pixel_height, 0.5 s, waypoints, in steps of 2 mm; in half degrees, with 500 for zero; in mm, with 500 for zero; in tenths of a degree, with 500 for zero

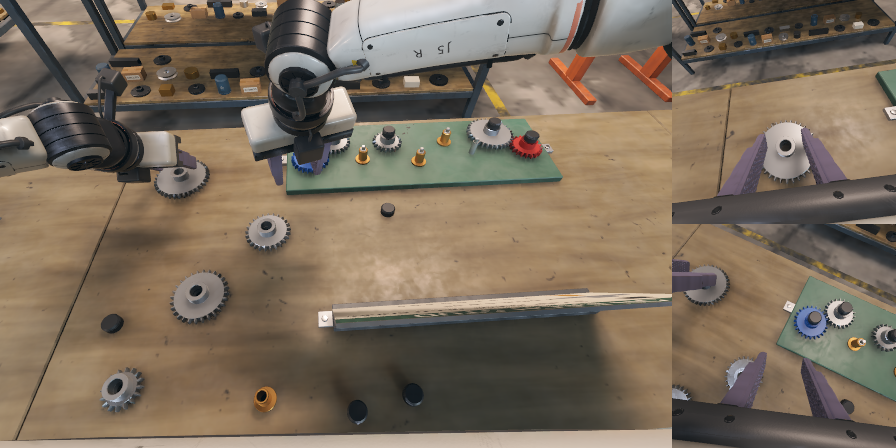R -64 381 386, -14 92 36, 93 0 36, 54. L -310 436 462, -5 77 64, 100 0 7, 54. Base. Camera 1302, 0 81 59, 100 0 0

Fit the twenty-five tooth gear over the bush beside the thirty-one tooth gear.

R264215435495495498500 L173162433 B500500500
